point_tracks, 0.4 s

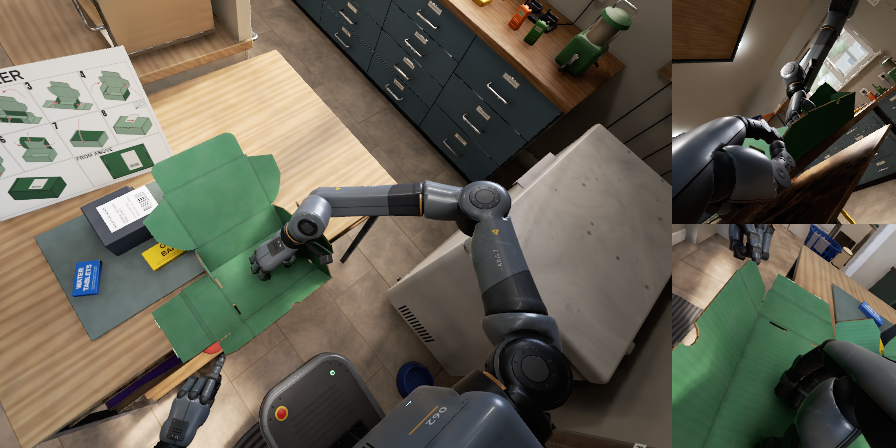R -154 117 836, -8 40 91, -90 36 -24, 39, tips 16 19 123, 26 75 125, 6 73 124, -15 75 121. L -286 353 739, 8 -40 91, -30 86 41, 0, tips 35 -77 94, 30 -113 119, 6 -40 64, -13 -38 59. Base. Camera 1645, 20 -40 -89
0: (271.3, 253.2, 0.726)
1: (286.5, 263.2, 0.843)
2: (265.0, 272.3, 0.828)
3: (0.016, 0.019, 0.123)
4: (0.026, 0.075, 0.125)
5: (0.006, 0.073, 0.124)
6: (-0.015, 0.075, 0.121)
10: (184.4, 427.4, 0.629)
11: (210.5, 379.1, 0.743)
12: (211.7, 373.3, 0.735)
13: (0.035, -0.077, 0.094)
14: (0.030, -0.113, 0.119)
15: (0.006, -0.040, 0.064)
16: (-0.013, -0.038, 0.059)
base: (0.000, 0.000, 0.000)

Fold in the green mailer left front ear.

0: (271.0, 255.0, 0.737)
1: (288.8, 264.0, 0.854)
2: (264.3, 274.7, 0.839)
3: (0.016, 0.018, 0.123)
4: (0.026, 0.079, 0.125)
5: (0.006, 0.088, 0.128)
10: (178.2, 389.0, 0.639)
11: (207.3, 350.1, 0.754)
12: (209.3, 344.0, 0.747)
13: (0.035, -0.078, 0.095)
14: (0.030, -0.112, 0.119)
base: (0.000, 0.000, -0.001)
